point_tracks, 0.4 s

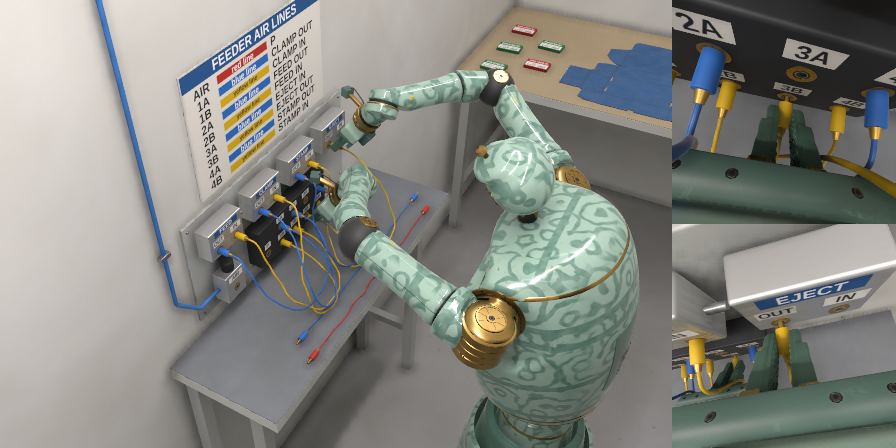R 4 -207 1846, -52 37 77, 52 -58 63, 13. L -54 -19 1868, -52 37 77, 51 -59 63, 13. Base. Camera 1311, -3 -75 -66
0: (362.1, 121.3, 1.754)
1: (333.4, 146.7, 1.836)
2: (339.9, 140.3, 1.857)
10: (338.3, 197.5, 1.776)
11: (317.7, 212.2, 1.879)
12: (311.1, 219.4, 1.858)
base: (0.000, 0.000, 0.000)

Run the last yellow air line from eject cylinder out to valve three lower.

0: (359.8, 121.2, 1.759)
1: (332.0, 144.7, 1.844)
2: (336.0, 140.8, 1.857)
10: (335.8, 197.3, 1.781)
11: (313.6, 212.8, 1.879)
12: (309.6, 217.2, 1.866)
